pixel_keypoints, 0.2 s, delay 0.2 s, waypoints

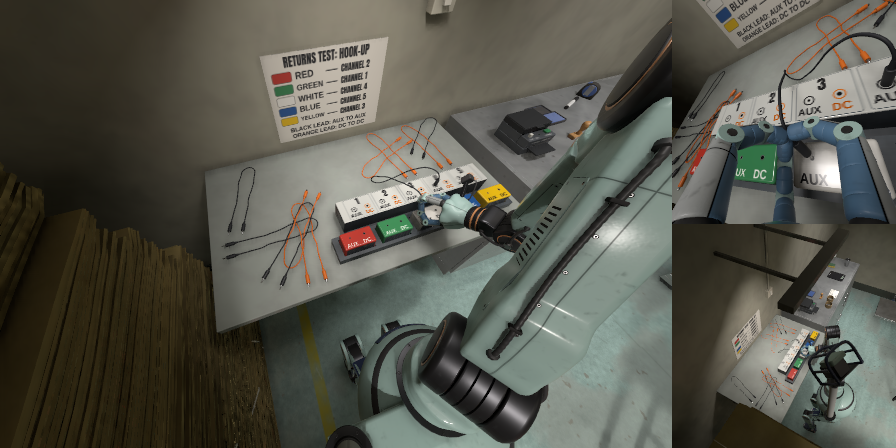R 252 -66 675, -58 -33 75, 63 41 66, 0, tips 0 -2 133, 11 6 133, -7 5 132. Base. Camera 1503, 0 -53 -85

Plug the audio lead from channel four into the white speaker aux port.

R625485492584465489587471498t500513490i483490486m515490487 B500500500
